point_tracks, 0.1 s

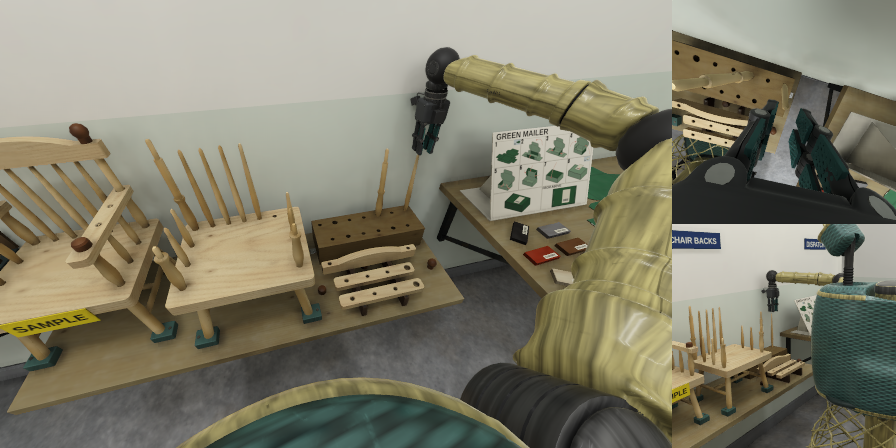R 290 -259 853, 1 73 68, 97 -17 18, 27. Base. Head -24 43. Camera 779, 0 -73 -68
0: (431.1, 107.8, 0.771)
1: (415.6, 146.0, 0.849)
2: (428.4, 144.4, 0.857)
base: (0.000, 0.000, 0.000)
head: (-0.415, 0.750)

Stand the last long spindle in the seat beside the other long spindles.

0: (430.4, 109.1, 0.774)
1: (415.0, 147.1, 0.852)
2: (427.8, 145.4, 0.860)
head: (-0.413, 0.749)
